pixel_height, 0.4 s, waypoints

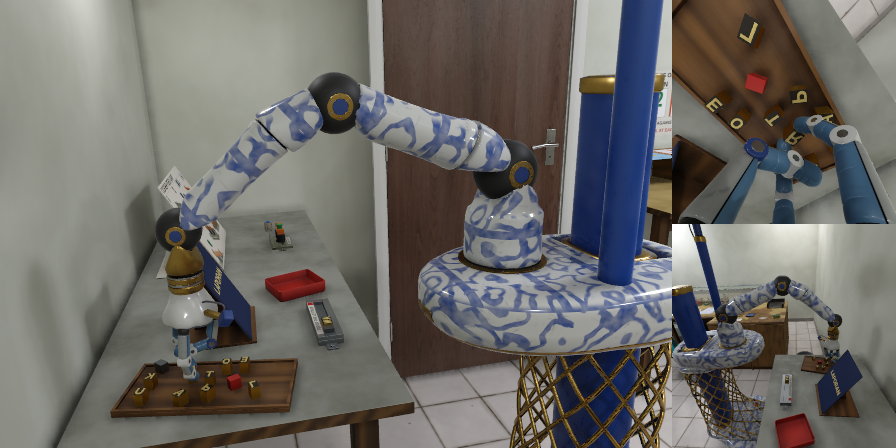R -268 472 802, 0 100 1, -91 0 -42, 28, tips 0 28 103, 18 11 146, -14 8 146. Base. Camera 523, -1 27 96, 100 5 0

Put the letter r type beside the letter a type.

R237309123500451499485t500500499i489499496m512498495
